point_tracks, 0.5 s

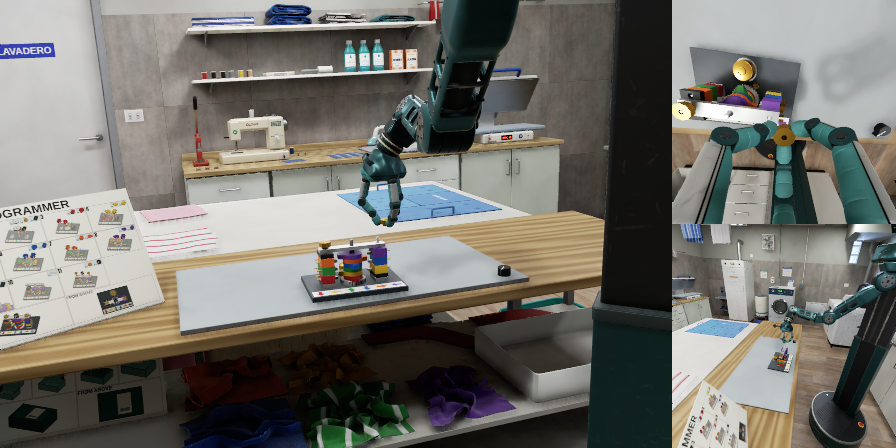R 113 -11 1347, 7 97 24, 98 -2 -18, 19, tips 0 -18 152, 16 9 151, -15 9 151. Base. Camera 473, -5 -97 -23
0: (382.5, 165.5, 1.318)
1: (376.3, 218.5, 1.350)
2: (393.7, 218.1, 1.343)
3: (0.000, -0.018, 0.152)
4: (0.016, 0.009, 0.151)
5: (-0.015, 0.009, 0.151)
base: (0.000, 0.000, 0.000)

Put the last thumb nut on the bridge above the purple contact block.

0: (373.9, 171.6, 1.314)
1: (370.7, 224.9, 1.343)
2: (381.7, 224.3, 1.342)
3: (0.000, -0.002, 0.144)
4: (-0.001, -0.003, 0.140)
5: (0.004, -0.004, 0.140)
